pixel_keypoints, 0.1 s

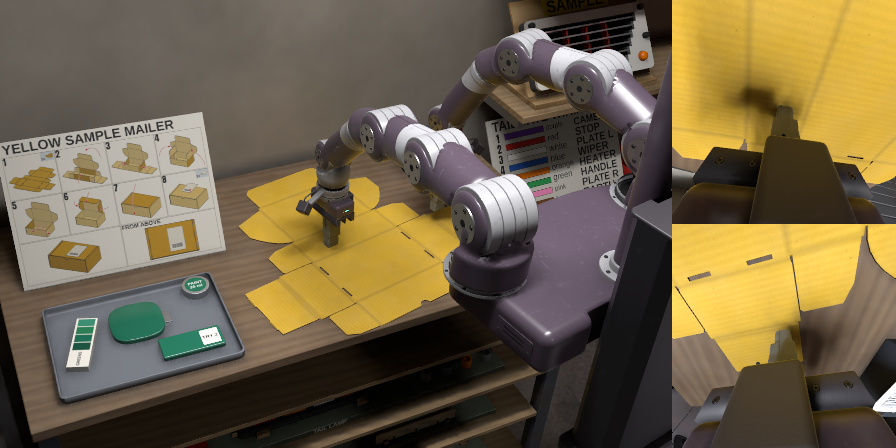R 230 -45 2007, -3 80 59, -56 -50 66, 0. L -11 35 1938, -3 80 60, 60 49 -63, 0. Base. Camera 2050, 3 -80 -60

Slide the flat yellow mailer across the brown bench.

R604403501602472501597466501 L500462497501534497495527497 B500500500
